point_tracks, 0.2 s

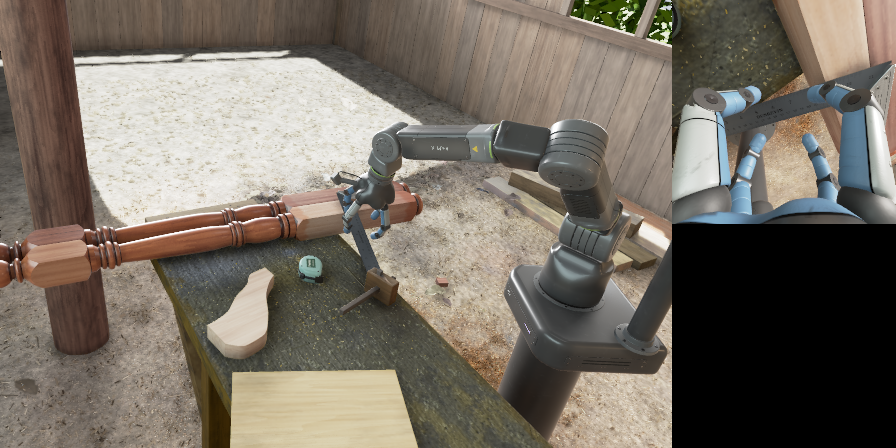R 63 -6 1372, -24 67 70, 72 -35 59, 76, tips 0 -46 147, 46 0 146, 0 46 146, -46 0 147. Camera 1592, 12 -85 -51
0: (375.0, 185.3, 1.288)
1: (346.7, 227.6, 1.343)
2: (374.0, 213.8, 1.400)
3: (0.000, -0.046, 0.147)
4: (0.046, 0.000, 0.146)
5: (0.000, 0.046, 0.146)
6: (-0.046, 0.000, 0.147)

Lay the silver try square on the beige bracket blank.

0: (376.3, 186.5, 1.283)
1: (345.5, 226.2, 1.342)
2: (377.1, 217.6, 1.391)
3: (0.000, -0.046, 0.146)
4: (0.047, 0.000, 0.147)
6: (-0.047, 0.000, 0.147)
